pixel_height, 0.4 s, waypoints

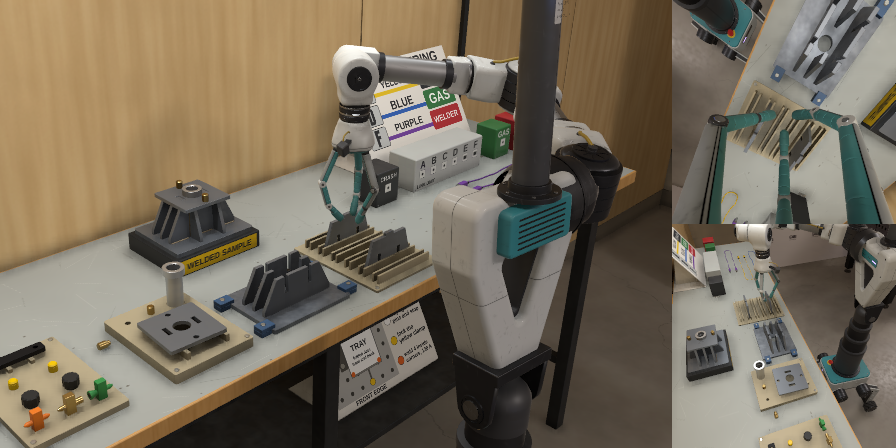R 48 735 1554, 0 100 0, -71 0 71, 29, tips 0 -21 200, 18 10 199, -18 11 199. Base. Camera 868, 1 44 90, 100 -2 0

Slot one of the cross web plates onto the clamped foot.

R386215110500500499499t500499499i500500500m499501500 B500500500
